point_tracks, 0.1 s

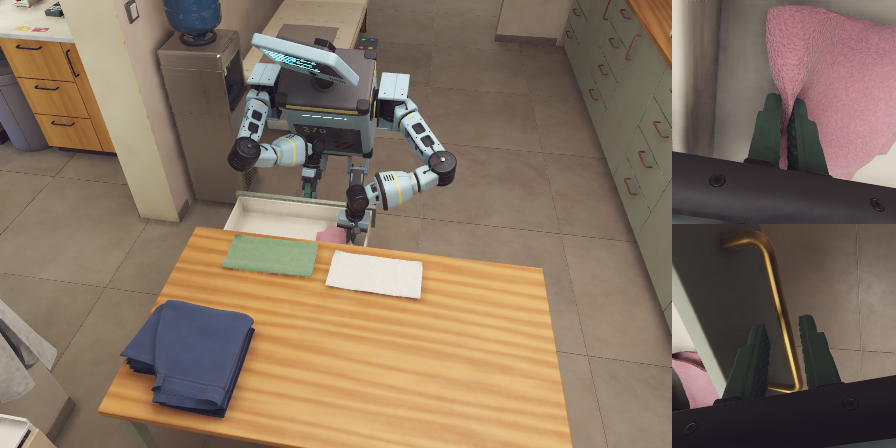R -114 -112 1984, -12 94 32, 14 -31 94, 25. L 54 58 1832, -9 71 70, -98 -19 6, 7. Base. Camera 2033, 0 -72 -69
0: (309.9, 166.1, 1.945)
1: (305.6, 196.7, 1.962)
2: (307.8, 193.8, 2.005)
10: (353.4, 215.4, 1.748)
11: (346.0, 238.0, 1.833)
12: (353.2, 239.4, 1.832)
base: (0.000, 0.000, 0.000)

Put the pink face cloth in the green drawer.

0: (310.5, 163.4, 1.919)
1: (306.5, 193.7, 1.953)
2: (308.5, 189.5, 1.993)
10: (353.2, 215.4, 1.748)
11: (346.3, 238.1, 1.833)
12: (352.9, 239.3, 1.832)
